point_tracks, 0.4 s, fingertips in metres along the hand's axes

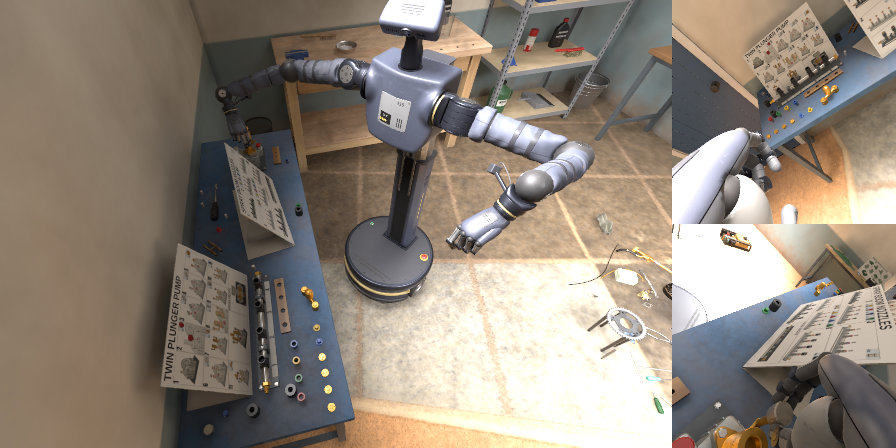R -417 -375 1488, 4 64 77, 47 67 -58, 17, tips 12 31 124, 24 62 125, 5 63 125, -10 43 56, -22 41 51. L 341 57 851, 3 63 77, 95 -27 18, 23, tips 17 -21 106, 16 -73 108, 6 -44 74, -10 -40 66, -21 -39 60. Base. Camera 1860, -4 -63 -77
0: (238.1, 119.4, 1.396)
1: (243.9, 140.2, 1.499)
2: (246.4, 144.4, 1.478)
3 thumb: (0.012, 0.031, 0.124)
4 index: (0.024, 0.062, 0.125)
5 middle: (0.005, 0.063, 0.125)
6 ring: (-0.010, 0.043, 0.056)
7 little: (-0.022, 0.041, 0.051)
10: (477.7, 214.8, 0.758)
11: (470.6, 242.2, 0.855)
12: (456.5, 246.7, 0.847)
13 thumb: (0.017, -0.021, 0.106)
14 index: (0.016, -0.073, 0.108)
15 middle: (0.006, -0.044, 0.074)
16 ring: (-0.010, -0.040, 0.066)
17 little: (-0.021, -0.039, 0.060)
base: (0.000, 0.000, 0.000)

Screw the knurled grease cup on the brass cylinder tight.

0: (238.2, 119.4, 1.396)
1: (244.7, 141.0, 1.495)
2: (245.7, 143.7, 1.481)
3 thumb: (0.023, 0.052, 0.116)
4 index: (0.022, 0.055, 0.123)
5 middle: (0.005, 0.052, 0.121)
6 ring: (-0.011, 0.043, 0.056)
7 little: (-0.021, 0.041, 0.051)
10: (477.8, 215.0, 0.758)
11: (470.7, 242.3, 0.855)
12: (456.6, 246.8, 0.847)
